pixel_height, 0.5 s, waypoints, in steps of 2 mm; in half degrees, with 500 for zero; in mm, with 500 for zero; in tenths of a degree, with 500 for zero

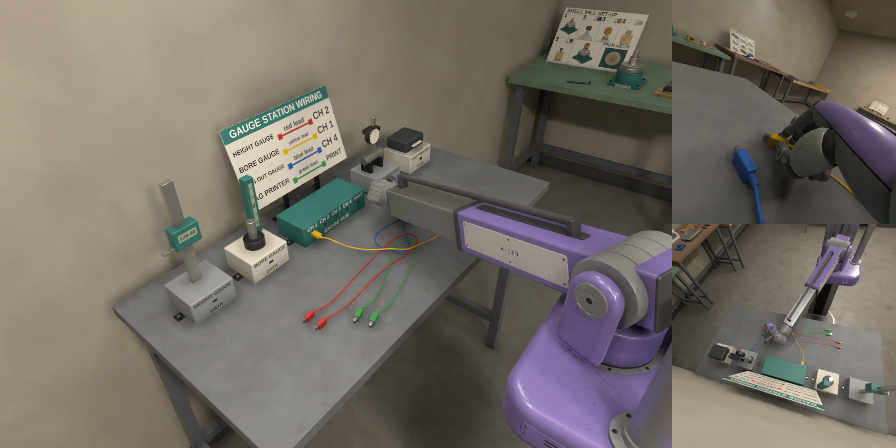R 273 863 1221, 44 86 26, 90 -41 -16, 5, tips 18 54 115, 21 76 124, 4 73 125, -8 25 74, -19 28 73. Base. Camera 1720, -4 58 81, 100 6 0

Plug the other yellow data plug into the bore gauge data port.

R439214428499500502495t502512491i499483498m501477493r500500502l503500499 B500500500
